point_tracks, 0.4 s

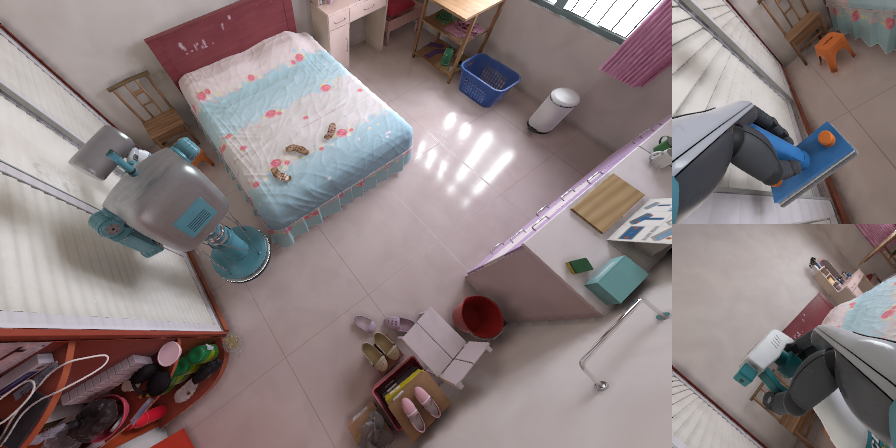R -1314 -476 1537, -83 -49 24, 55 -80 24, 36, tips 15 15 123, 20 71 125, 4 62 124. L -1228 -27 1756, 4 41 91, 74 60 -30, 21, tips 15 -26 124, 21 -63 125, 4 -62 125. Base. Camera 2123, -4 -40 -91
0: (135.2, 154.4, 1.508)
1: (119.4, 149.5, 1.531)
2: (126.2, 142.8, 1.544)
3: (0.015, 0.015, 0.123)
4: (0.020, 0.071, 0.125)
5: (0.004, 0.062, 0.124)
10: (149.1, 211.5, 1.646)
11: (162.9, 220.9, 1.749)
12: (159.9, 217.4, 1.762)
13: (0.015, -0.026, 0.124)
14: (0.021, -0.063, 0.125)
15: (0.004, -0.062, 0.125)
base: (0.000, 0.000, 0.000)

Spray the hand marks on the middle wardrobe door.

0: (135.6, 154.7, 1.510)
1: (121.0, 148.9, 1.535)
2: (125.7, 144.3, 1.544)
3: (0.017, 0.025, 0.123)
4: (0.022, 0.064, 0.124)
5: (0.005, 0.059, 0.122)
10: (149.0, 211.4, 1.645)
11: (162.3, 220.2, 1.751)
12: (160.3, 217.9, 1.759)
13: (0.018, -0.059, 0.111)
14: (0.020, -0.045, 0.119)
15: (0.005, -0.048, 0.118)
